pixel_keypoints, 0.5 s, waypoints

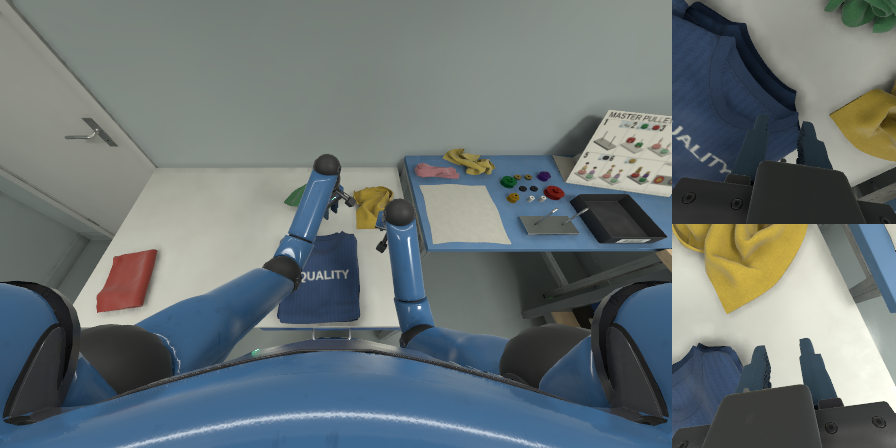R 184 15 787, 11 19 98, 96 25 -15, 32. L -23 -43 826, 1 53 85, 74 -57 35, 31. Base. Head 0 57. Camera 1652, 0 -54 -84

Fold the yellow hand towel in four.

R572435605563448591575456584 L512431520519457515515473507 B500500500 E501500
